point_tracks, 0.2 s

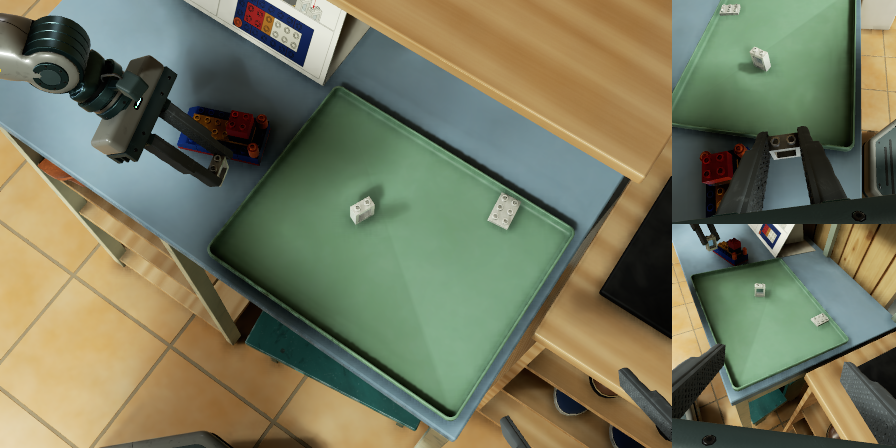R 248 193 879, -27 -44 86, 93 -35 11, 128. L -164 -79 1134, 63 46 62, -32 89 -33, 31. Camera 1140, -2 -35 -94
0: (635.0, 487.2, 0.776)
1: (505.8, 432.4, 0.871)
2: (631.9, 380.4, 0.888)
10: (146.5, 117.4, 1.059)
11: (207.9, 180.9, 1.126)
12: (221.6, 148.6, 1.142)

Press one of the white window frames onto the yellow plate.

0: (634.9, 486.9, 0.777)
1: (505.8, 432.2, 0.871)
2: (631.9, 380.2, 0.888)
10: (140.7, 73.6, 1.074)
11: (207.0, 127.2, 1.147)
12: (211.8, 114.4, 1.154)
